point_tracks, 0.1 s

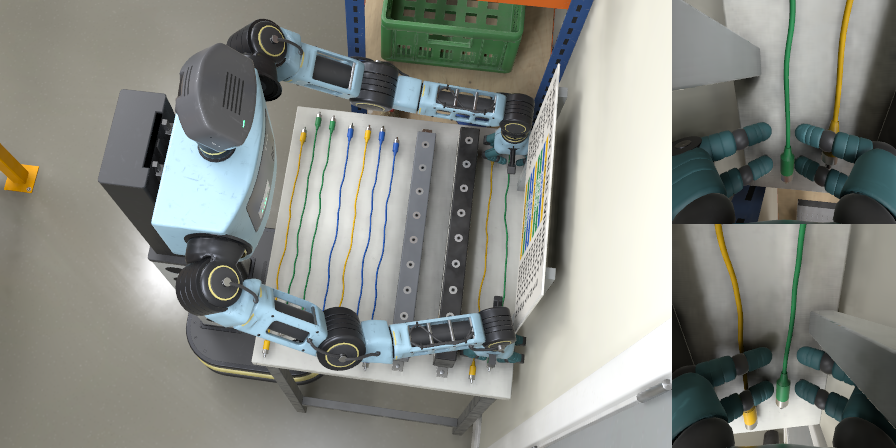R 337 274 1857, 14 34 93, 98 10 -18, 20, tips 19 -18 108, 19 19 109, -19 18 109, -19 -18 108. L 408 -154 2003, 13 34 93, -98 -9 17, 19, tips 19 17 107, 19 -19 109, -19 -18 109, -19 18 109. Base. Camera 1849, -4 -33 -94
0: (493.2, 338.0, 1.745)
1: (481.8, 349.0, 1.860)
2: (500.7, 351.2, 1.853)
3: (0.019, -0.018, 0.108)
4: (0.019, 0.019, 0.109)
5: (-0.019, 0.018, 0.109)
6: (-0.019, -0.018, 0.108)
10: (513.3, 134.2, 1.892)
11: (501.6, 156.2, 2.007)
12: (518.7, 157.6, 2.000)
13: (0.019, 0.017, 0.107)
14: (0.019, -0.019, 0.109)
15: (-0.019, -0.018, 0.109)
16: (-0.019, 0.018, 0.109)
base: (0.000, 0.000, 0.000)

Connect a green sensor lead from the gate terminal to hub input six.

0: (493.2, 339.0, 1.752)
1: (481.3, 349.9, 1.867)
2: (500.6, 352.4, 1.860)
3: (0.019, -0.019, 0.109)
6: (-0.019, -0.019, 0.109)
10: (512.5, 136.4, 1.900)
11: (500.5, 158.1, 2.015)
12: (518.6, 159.5, 2.008)
13: (0.019, 0.018, 0.109)
14: (0.019, -0.018, 0.109)
